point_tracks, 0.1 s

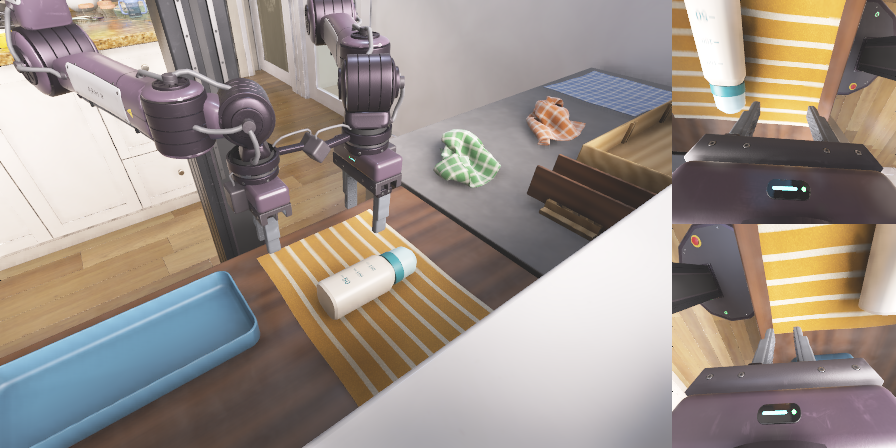R -108 23 584, 2 77 64, 54 53 -66, 27. L 46 -20 601, 3 77 64, -54 -52 66, 67. Base. Camera 439, -3 -77 -64
0: (255.3, 172.8, 0.507)
1: (261.4, 229.5, 0.599)
2: (273.6, 245.7, 0.568)
10: (365.2, 144.6, 0.524)
11: (348.4, 198.3, 0.629)
12: (379.8, 225.0, 0.572)
base: (0.000, 0.000, 0.000)

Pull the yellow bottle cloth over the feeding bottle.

0: (267.6, 174.1, 0.519)
1: (272.0, 229.4, 0.611)
2: (284.4, 245.3, 0.580)
10: (359.3, 143.9, 0.569)
11: (344.5, 193.9, 0.675)
12: (373.3, 218.4, 0.618)
